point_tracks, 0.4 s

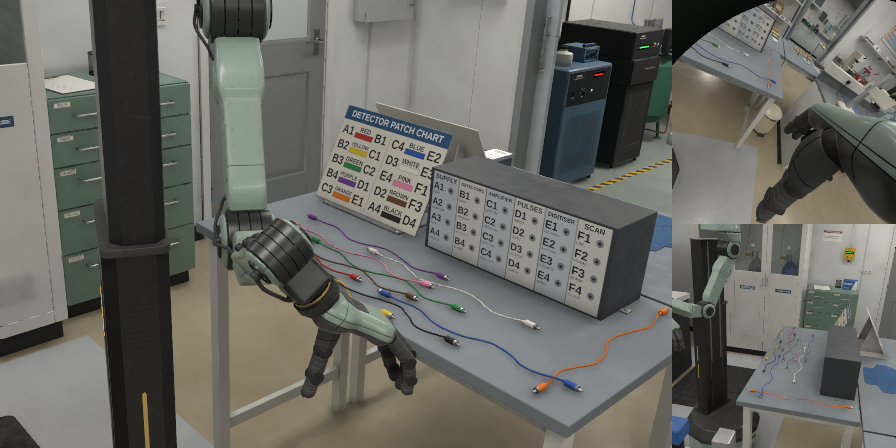R 27 231 1146, -5 92 38, 95 -8 31, 115, tips 19 -13 148, 27 125 149, 5 126 150, -16 126 145. Base. Camera 831, 4 -93 -37
0: (358.0, 308.0, 1.101)
1: (309.5, 386.5, 1.125)
2: (395.5, 373.3, 1.168)
3: (0.019, -0.013, 0.148)
4: (0.027, 0.125, 0.149)
5: (0.005, 0.126, 0.150)
6: (-0.016, 0.126, 0.145)
base: (0.000, 0.000, 0.000)

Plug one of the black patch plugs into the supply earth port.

0: (353.7, 301.8, 1.110)
1: (306.2, 380.3, 1.134)
2: (391.7, 367.2, 1.176)
base: (0.050, 0.000, 0.007)
